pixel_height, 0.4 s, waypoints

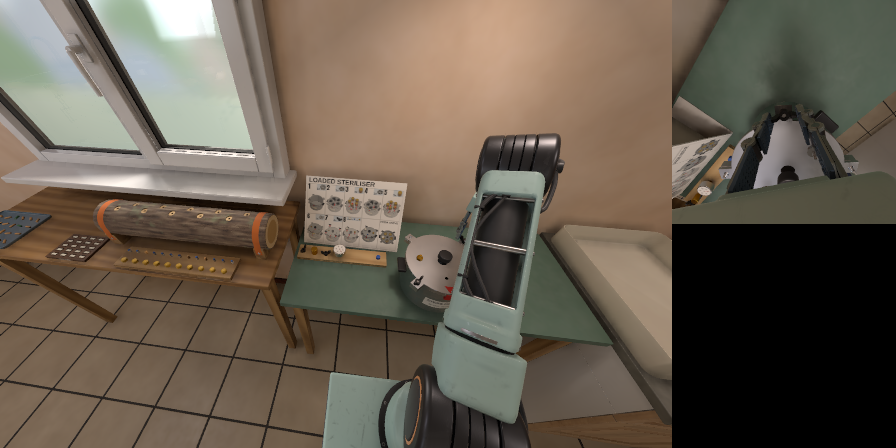R 478 613 538, 0 100 0, 76 0 -65, 40. Base. Camera 798, 0 71 70, 100 0 0

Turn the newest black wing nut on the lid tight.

R466236185500564500491 B500500500
